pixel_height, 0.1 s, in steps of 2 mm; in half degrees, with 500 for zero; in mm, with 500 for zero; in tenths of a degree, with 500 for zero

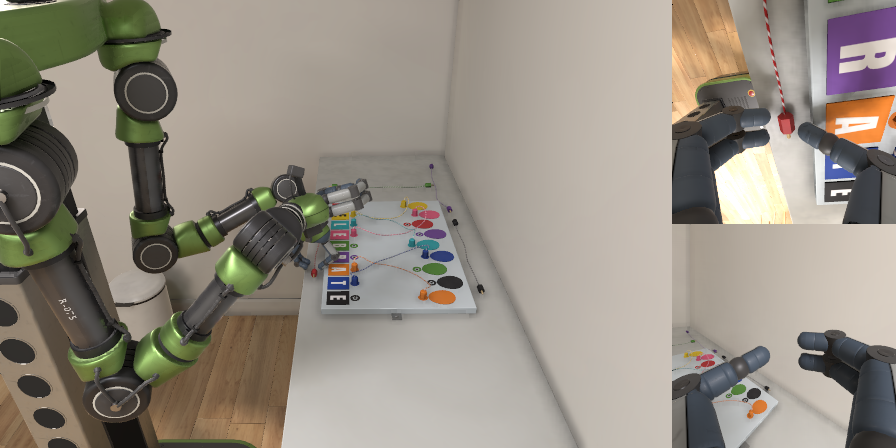R 35 383 809, 83 -13 53, 47 -32 -82, 25, tips 0 -22 129, 12 21 130, -12 21 131. L -79 750 1077, -3 100 -5, 96 2 -26, 25, tips 0 22 130, 12 -20 130, -12 -20 131. Base. Camera 1629, -1 50 87, 100 3 0

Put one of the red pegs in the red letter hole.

R359185623500500500501t500500500i500500500m500500500 L309270434500500500501t500499500i500500501m500500500 B500500500
